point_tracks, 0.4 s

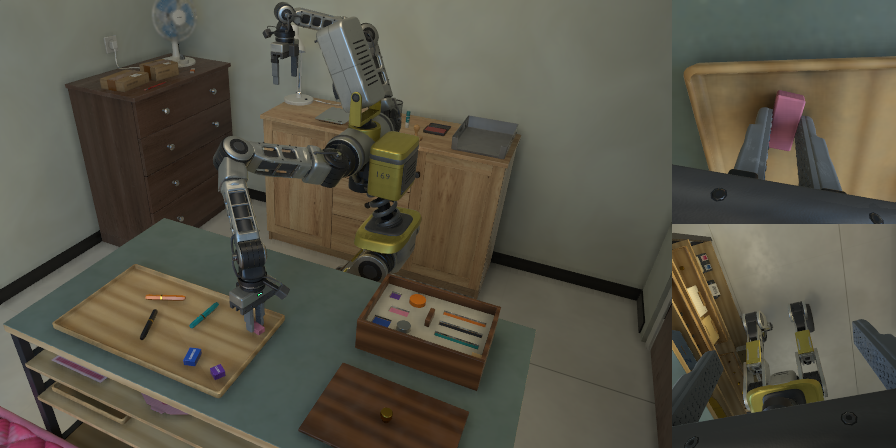R -176 -511 1820, -4 86 51, 44 -45 78, 110. L -203 249 1311, -4 86 51, -64 37 -67, 21. Base. Camera 1747, 4 -86 -51
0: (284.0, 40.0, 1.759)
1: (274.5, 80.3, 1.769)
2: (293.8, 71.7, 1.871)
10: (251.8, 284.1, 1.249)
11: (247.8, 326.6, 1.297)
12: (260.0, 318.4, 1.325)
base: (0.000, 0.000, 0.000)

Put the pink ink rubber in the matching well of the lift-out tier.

10: (251.6, 279.4, 1.242)
11: (250.7, 320.2, 1.297)
12: (256.7, 316.2, 1.310)
